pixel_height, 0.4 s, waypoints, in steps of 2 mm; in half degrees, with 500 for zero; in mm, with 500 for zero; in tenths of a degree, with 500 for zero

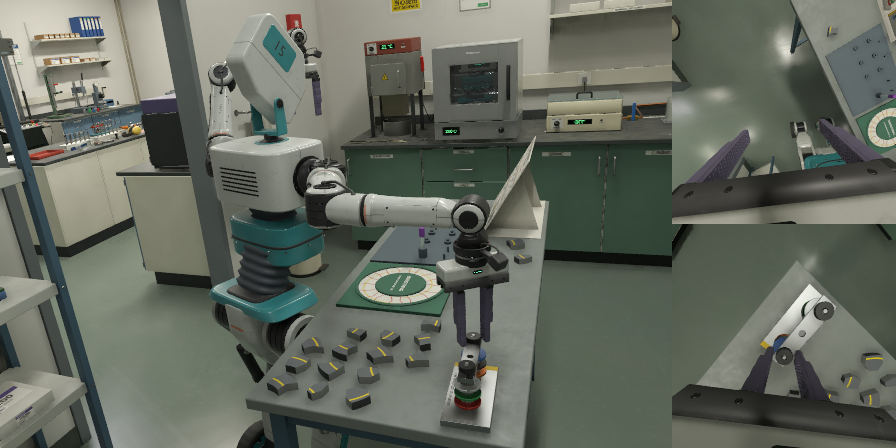R 217 588 947, 0 100 0, -98 0 -19, 39. L -138 242 2001, 0 100 0, 72 0 -69, 128. Base. Camera 1519, -3 32 95, 100 10 0

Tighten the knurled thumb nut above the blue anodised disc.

R472335466500394500500 L304111638
